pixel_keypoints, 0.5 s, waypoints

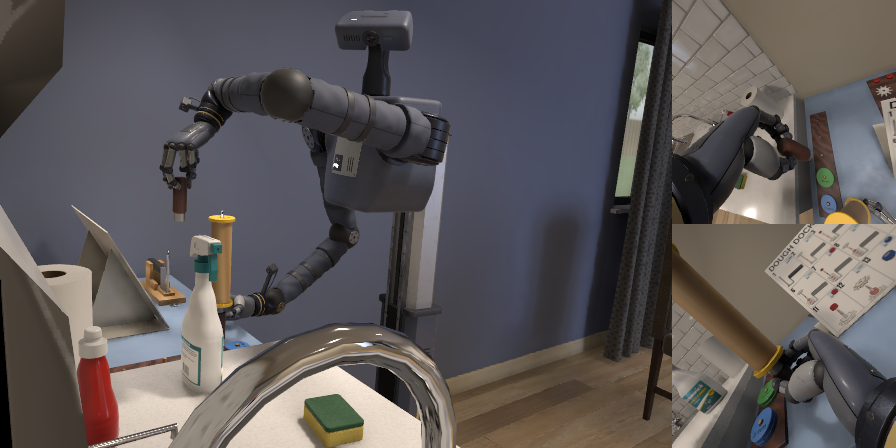R -285 220 1343, -5 20 -98, -97 -23 0, 22, tips 15 28 124, 21 65 126, 6 66 126, -11 63 122, -28 61 109. L -335 -89 1174, -7 98 17, 53 -11 84, 22, tips 15 -27 124, 25 -65 125, 6 -64 124, -10 -42 56, -22 -42 51. Base. Camera 535, 7 -98 -17

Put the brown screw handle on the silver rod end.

R396609501390636502379632502t501530488i499481493m500493498r500496499 L380338567383418560375418571t502485496i498509497m500506498r500500500l500500500 B500500500
